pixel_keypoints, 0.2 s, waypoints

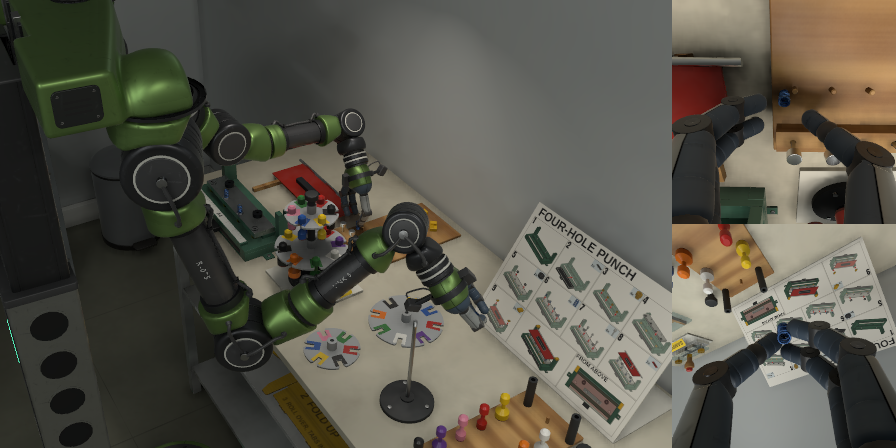R 254 159 1441, 55 46 70, -22 -73 65, 1, tips 0 -10 145, 12 11 147, -12 3 145. L 51 -22 2061, -2 81 59, 46 53 -71, 32, tips 0 25 145, 12 -24 147, -12 -25 146. Base. Camera 2038, 2 -81 -58

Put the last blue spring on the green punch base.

R610591500642636501639627499t500504499i500494498m500499500 L521437505523502507515488504t500495500i500505500m500503500 B500500500
